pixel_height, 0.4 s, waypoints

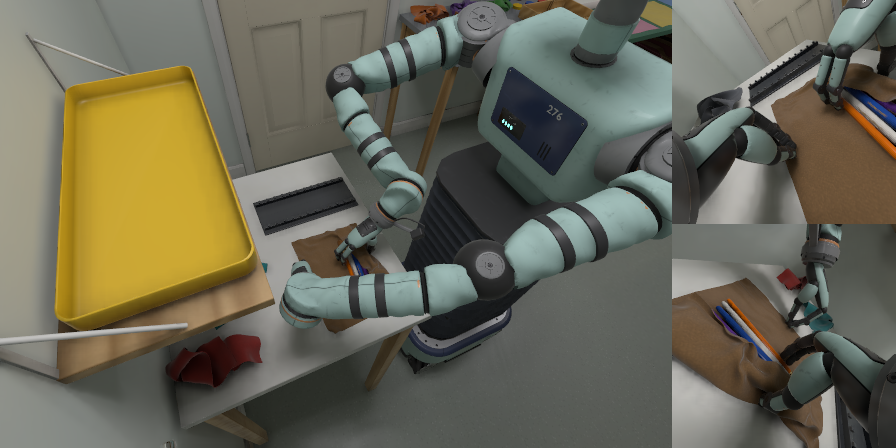R 69 695 420, -5 100 -2, -91 -6 -41, 55, tips 13 6 104, 18 74 105, 4 73 105. L -33 696 345, 22 97 13, 49 0 -87, 0, tips 12 -37 104, 18 -44 105, 3 -39 104. Base. Camera 709, 2 80 59, 100 -3 0

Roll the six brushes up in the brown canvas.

R355255014501500499502t500498501i500500499m500501500 L312283012500500500500t501495498i500504499m500501500 B500500500
